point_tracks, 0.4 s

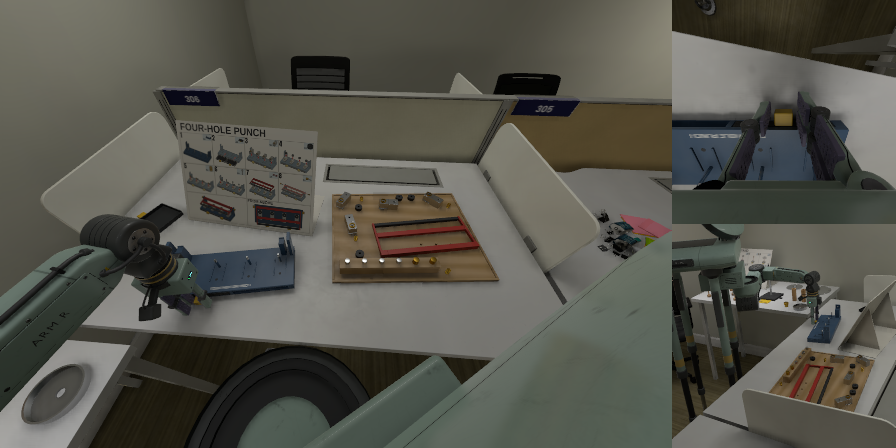R -332 186 532, 0 67 74, -99 8 -7, 33. Base. Head -28 48. Camera 545, 0 -67 -74
0: (166.8, 276.6, 0.443)
1: (206.6, 300.4, 0.534)
2: (183.3, 302.7, 0.530)
base: (0.000, 0.000, 0.000)
head: (-0.488, 0.838)

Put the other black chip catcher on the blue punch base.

0: (159.9, 274.1, 0.424)
1: (202.4, 299.1, 0.515)
2: (178.2, 301.5, 0.511)
